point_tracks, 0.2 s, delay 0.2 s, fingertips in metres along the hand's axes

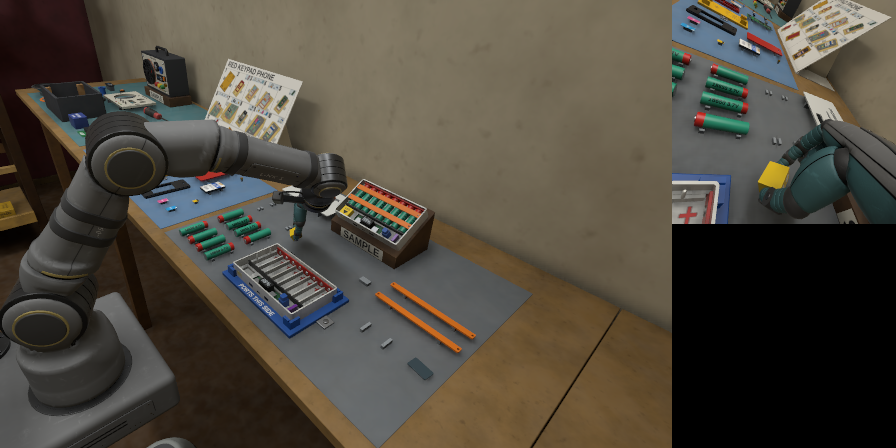R -87 16 866, -25 84 48, -13 -52 84, 13, tips 13 21 104, 13 55 105, 6 37 53. Base. Camera 508, 6 -85 -52
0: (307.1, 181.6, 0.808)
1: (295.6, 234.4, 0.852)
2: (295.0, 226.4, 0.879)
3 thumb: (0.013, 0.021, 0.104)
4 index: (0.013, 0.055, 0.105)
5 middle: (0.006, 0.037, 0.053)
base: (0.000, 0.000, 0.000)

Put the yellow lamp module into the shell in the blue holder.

0: (291.0, 179.3, 0.810)
1: (296.7, 231.1, 0.863)
2: (297.7, 226.3, 0.880)
3 thumb: (0.014, 0.030, 0.102)
4 index: (0.015, 0.047, 0.102)
5 middle: (0.006, 0.038, 0.053)
